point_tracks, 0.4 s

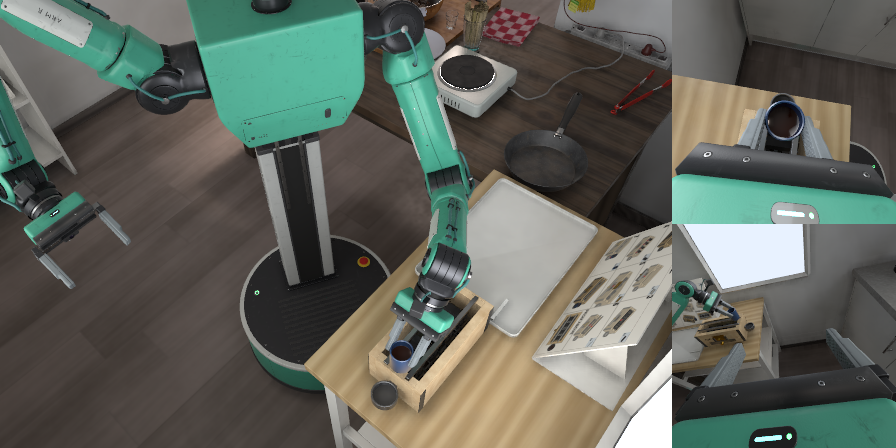R -431 63 1027, 72 69 -9, -66 62 -42, 110. L 134 258 1147, -35 87 36, -74 -49 46, 47. Base. Camera 1242, -6 -62 -78
0: (51.5, 212.3, 1.038)
1: (125.3, 235.4, 1.054)
2: (65.1, 282.2, 0.999)
10: (425.9, 302.7, 1.104)
11: (388.5, 341.5, 1.162)
12: (414.9, 361.2, 1.131)
base: (0.000, 0.000, 0.000)

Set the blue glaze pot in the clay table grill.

0: (51.3, 212.0, 1.038)
1: (125.1, 235.1, 1.055)
2: (64.9, 281.8, 0.999)
10: (418.5, 310.2, 1.095)
11: (382.8, 350.4, 1.150)
12: (405.5, 367.7, 1.124)
